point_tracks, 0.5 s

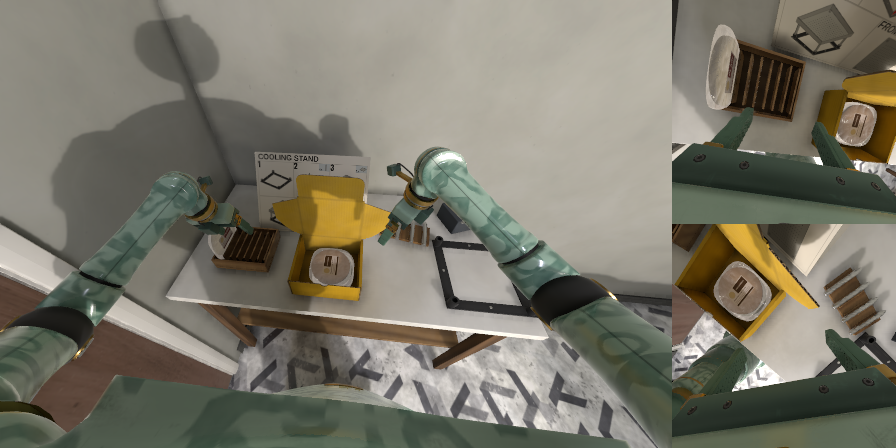R 158 7 596, -17 53 83, 65 -57 50, 110. L -295 18 655, 18 41 90, 98 -2 -18, 82. Base. Head 6 49. Camera 702, 0 -66 -75
0: (415.6, 197.7, 0.496)
1: (380.8, 240.6, 0.564)
2: (406.2, 212.3, 0.629)
10: (205.5, 210.5, 0.548)
11: (250.0, 229.0, 0.646)
12: (218.5, 229.6, 0.665)
base: (0.000, 0.000, 0.000)
head: (0.100, 0.849)

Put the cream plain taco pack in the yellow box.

0: (415.4, 197.6, 0.497)
1: (380.7, 240.5, 0.564)
2: (406.1, 212.2, 0.629)
10: (191.0, 195.5, 0.597)
11: (223.7, 216.0, 0.703)
12: (207.0, 214.7, 0.709)
head: (0.098, 0.848)
